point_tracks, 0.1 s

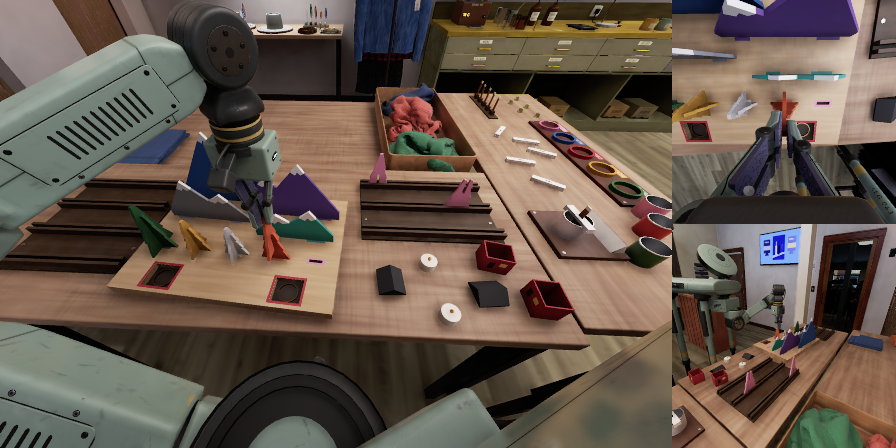R -129 -17 433, -1 68 73, 99 10 -9, 5. Base. Camera 1308, 0 -68 -73
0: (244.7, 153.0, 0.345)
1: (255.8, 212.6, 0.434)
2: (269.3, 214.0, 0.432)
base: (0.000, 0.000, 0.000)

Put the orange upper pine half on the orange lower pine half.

0: (248.2, 165.2, 0.360)
1: (259.6, 220.5, 0.448)
2: (270.1, 221.6, 0.447)
